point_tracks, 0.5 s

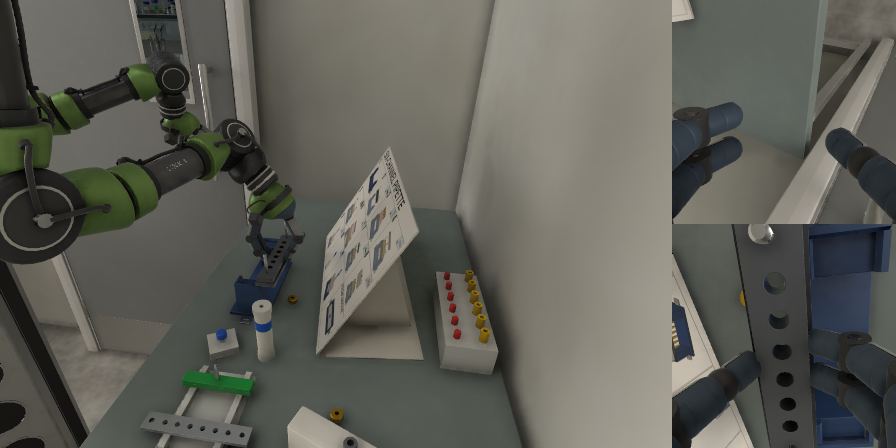R -121 60 780, 1 88 47, -99 -7 16, 25, tips 0 -22 145, 12 21 146, -12 21 146. L -323 -162 989, 49 68 54, -86 31 40, 50, tips 0 34 146, 12 -33 147, -12 -33 147. Base. Camera 533, 2 -88 -47
0: (270.9, 198.9, 0.724)
1: (287.0, 252.9, 0.777)
2: (265.8, 251.2, 0.784)
3: (0.000, -0.022, 0.145)
4: (0.012, 0.021, 0.146)
5: (-0.012, 0.021, 0.146)
10: (178.7, 122.9, 0.925)
11: (201.9, 165.8, 1.003)
12: (221.5, 155.8, 0.975)
13: (0.000, 0.034, 0.146)
14: (0.012, -0.033, 0.147)
15: (-0.012, -0.033, 0.147)
base: (0.000, 0.000, 0.000)

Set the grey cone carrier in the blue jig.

0: (255.5, 197.6, 0.750)
1: (266.9, 249.7, 0.805)
2: (253.2, 248.4, 0.808)
3: (0.000, -0.010, 0.141)
4: (0.012, 0.011, 0.144)
5: (-0.012, 0.011, 0.144)
10: (178.7, 122.9, 0.924)
11: (201.8, 165.8, 1.003)
12: (221.5, 155.7, 0.975)
13: (0.000, 0.035, 0.146)
base: (0.000, 0.000, 0.001)
